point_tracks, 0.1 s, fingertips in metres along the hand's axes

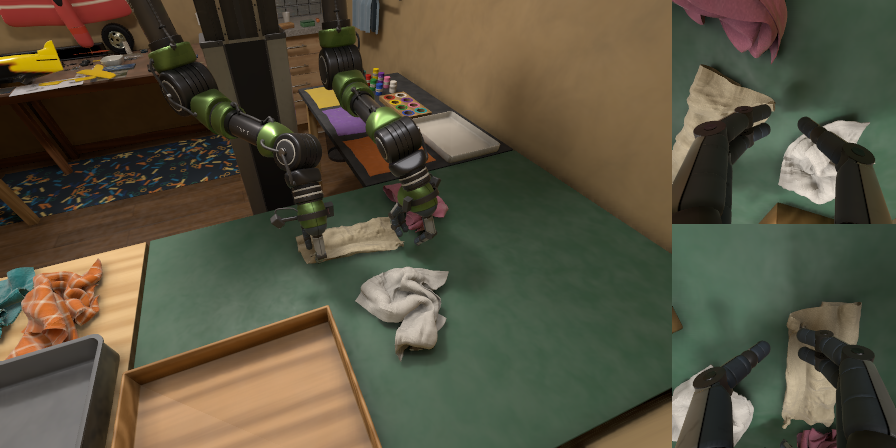R -47 62 715, 3 71 71, -32 -66 68, 29, tips 0 -24 145, 12 22 147, -12 23 147. L 179 25 733, 3 71 70, 67 51 -55, 29, tips 0 24 146, 12 -22 146, -12 -22 146. Base. Camera 600, -4 -71 -70
0: (310.8, 211.7, 0.630)
1: (318.2, 256.9, 0.698)
2: (312.4, 241.8, 0.732)
3 thumb: (0.000, -0.024, 0.145)
4 index: (0.012, 0.022, 0.147)
5 middle: (-0.012, 0.023, 0.147)
10: (416.9, 194.8, 0.649)
11: (417.4, 238.8, 0.720)
12: (401.2, 228.1, 0.747)
13 thumb: (0.000, 0.024, 0.146)
14 index: (0.012, -0.022, 0.146)
15 middle: (-0.012, -0.022, 0.146)
base: (0.000, 0.000, 0.000)

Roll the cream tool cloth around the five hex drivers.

0: (312.0, 208.6, 0.636)
1: (321.8, 259.1, 0.695)
2: (310.2, 230.2, 0.754)
3 thumb: (0.000, -0.049, 0.145)
4 index: (0.012, 0.048, 0.147)
5 middle: (-0.012, 0.048, 0.147)
10: (409.1, 192.7, 0.653)
11: (416.1, 240.7, 0.718)
12: (387.0, 219.0, 0.766)
13 thumb: (0.000, 0.049, 0.146)
14 index: (0.012, -0.048, 0.146)
15 middle: (-0.012, -0.048, 0.146)
